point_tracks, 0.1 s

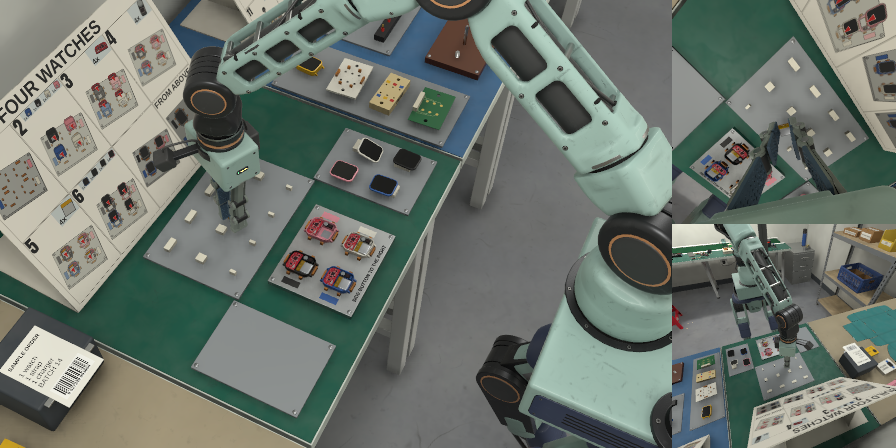R -157 -16 1296, -1 57 82, -61 -65 44, 19. Base. Camera 1114, 0 -57 -82
0: (223.9, 162.4, 1.197)
1: (238.4, 220.6, 1.287)
2: (224.2, 204.0, 1.304)
base: (0.000, 0.000, 0.000)

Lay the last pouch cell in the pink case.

0: (261.0, 162.6, 1.197)
1: (269.2, 221.8, 1.286)
2: (263.3, 203.9, 1.305)
